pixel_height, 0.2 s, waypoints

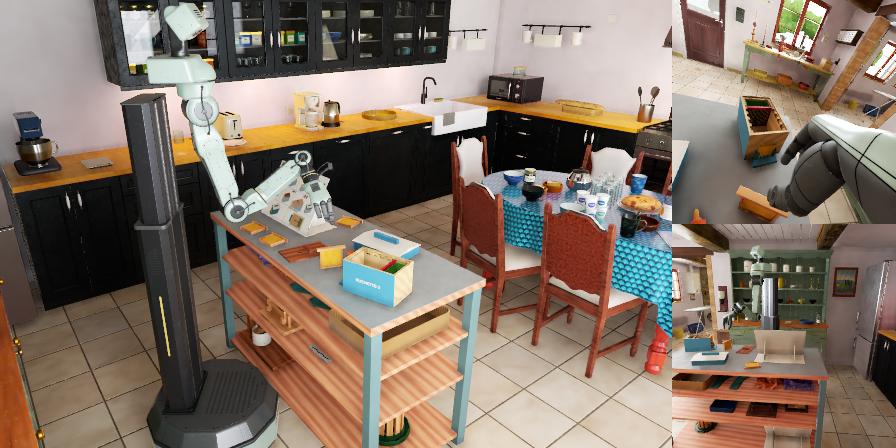R -30 786 1941, 26 96 4, 22 -2 -97, 23, tips 20 27 149, 20 85 150, 8 53 89, -13 48 80. Base. Camera 1007, 0 39 92, 100 1 0

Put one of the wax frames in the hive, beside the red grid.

R329225189500500500499t500500500i500500500m499501499r500500499 B500500500
